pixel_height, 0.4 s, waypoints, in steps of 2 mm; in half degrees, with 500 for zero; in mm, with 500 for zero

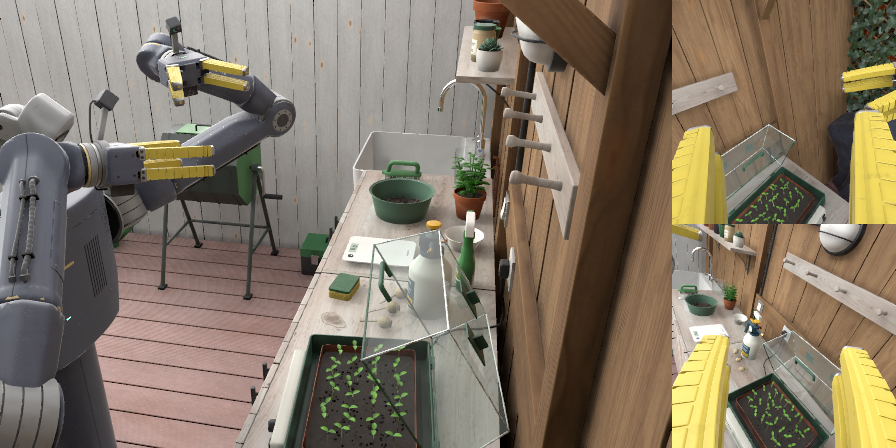R -230 349 951, 77 16 62, 64 -18 -75, 93. L -230 291 1173, 61 7 -79, -79 4 -61, 110. Camera 1864, 0 44 90, 100 0 0

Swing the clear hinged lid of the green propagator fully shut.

R238174737466498507477 L214086786
